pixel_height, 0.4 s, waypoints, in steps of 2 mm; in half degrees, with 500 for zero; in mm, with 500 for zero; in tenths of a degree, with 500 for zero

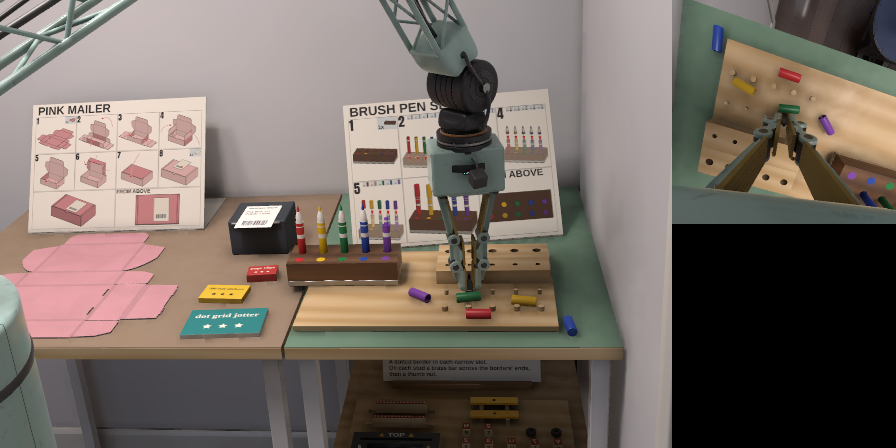R 172 689 1411, 0 100 0, -100 0 -1, 11. Base. Camera 1519, -3 38 93, 100 9 0

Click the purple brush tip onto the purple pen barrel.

R468271418500500500489 B500500500
